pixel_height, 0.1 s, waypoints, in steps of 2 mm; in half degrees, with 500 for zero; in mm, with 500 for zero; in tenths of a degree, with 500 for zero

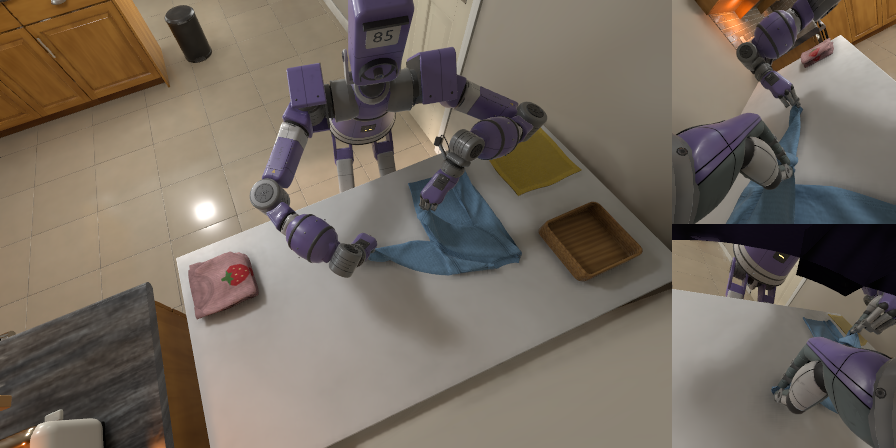R -7 991 413, -1 100 0, 53 0 85, 0, tips 16 40 123, 17 55 124, 7 45 63, -10 44 56. L 205 913 537, -3 100 -3, 67 4 74, 0, tips 15 -41 123, 17 -55 124, 7 -45 63, -10 -43 56. Base. Camera 1833, -8 88 47, 100 9 0

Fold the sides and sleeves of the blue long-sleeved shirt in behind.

R360252423501502499500t504533482i506469482m500500500r500500500 L426204460500501499500t505469483i506530483m500500500r500500500 B500500500
